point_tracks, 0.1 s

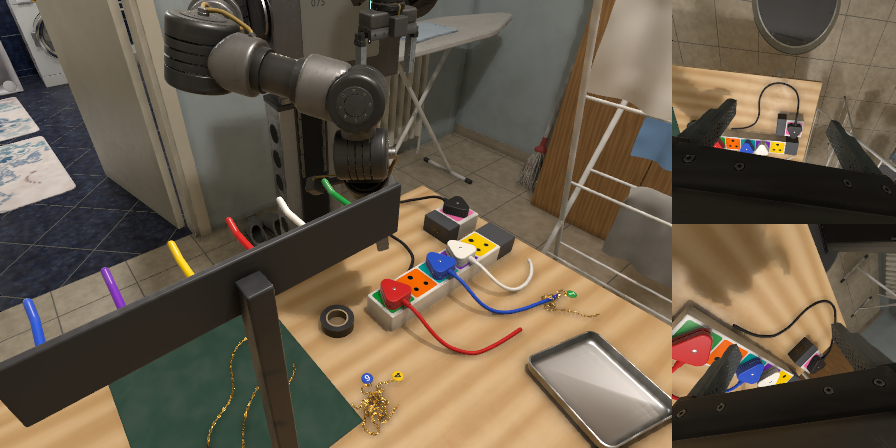R 70 -14 782, 16 41 90, -23 -87 44, 110. L 105 -324 896, 2 79 61, 86 -32 39, 110. Camera 618, -2 -79 -61
0: (366.6, 183.8, 0.674)
1: (382.3, 247.0, 0.753)
2: (363.7, 186.5, 0.810)
10: (387.4, 8.2, 0.823)
11: (408.5, 65.1, 0.922)
12: (358.6, 76.1, 0.871)

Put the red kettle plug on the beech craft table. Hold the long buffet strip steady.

0: (380.4, 180.2, 0.648)
1: (391.5, 255.8, 0.707)
2: (370.4, 198.3, 0.783)
10: (387.2, 8.1, 0.823)
11: (408.4, 65.1, 0.921)
12: (358.4, 76.1, 0.871)
